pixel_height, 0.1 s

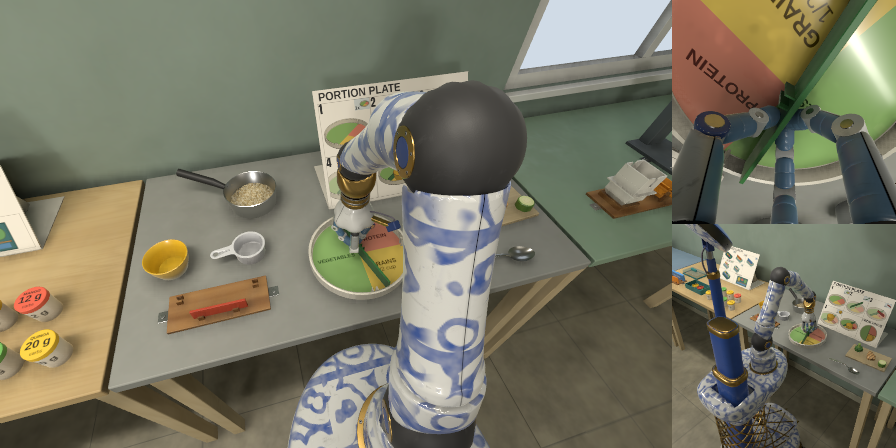R 40 606 460, 1 100 1, -85 1 -52, 2, tips 0 -12 143, 6 5 141, -6 4 141. Base. Head -15 49. Camera 632, 0 76 65, 100 0 0

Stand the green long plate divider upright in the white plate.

R352240035500500500498t500511495i489493494m510492494
